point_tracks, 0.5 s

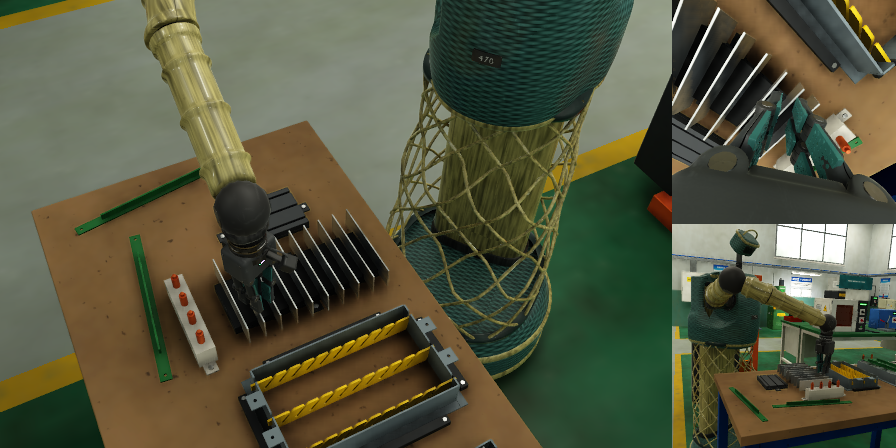R -143 125 1310, 1 64 77, -62 60 -50, 17. Base. Camera 1166, 0 -65 -76
0: (248.4, 251.6, 1.218)
1: (261.9, 286.2, 1.319)
2: (247.9, 299.7, 1.301)
base: (0.000, 0.000, 0.000)

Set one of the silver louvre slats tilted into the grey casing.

0: (223.3, 238.9, 1.238)
1: (240.2, 277.0, 1.335)
2: (221.7, 285.5, 1.322)
